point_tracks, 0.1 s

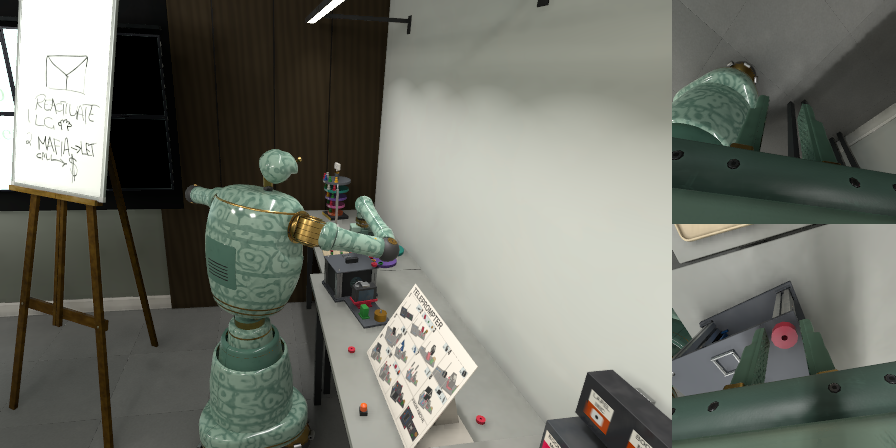R 114 116 1907, -5 94 35, 99 -1 17, 34. L -411 112 2156, -5 94 34, 77 -18 62, 32. Base. Camera 919, 4 -94 -35
0: (362.1, 223.9, 1.866)
1: (354.4, 248.8, 1.903)
2: (366.0, 248.6, 1.912)
10: (254.4, 222.8, 2.115)
11: (259.2, 243.8, 2.172)
12: (250.2, 245.9, 2.140)
base: (0.000, 0.000, 0.000)

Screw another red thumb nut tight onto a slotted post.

0: (362.1, 223.8, 1.866)
1: (355.0, 249.4, 1.897)
2: (365.6, 247.9, 1.918)
10: (254.4, 222.8, 2.115)
11: (259.2, 243.7, 2.172)
12: (250.2, 245.9, 2.140)
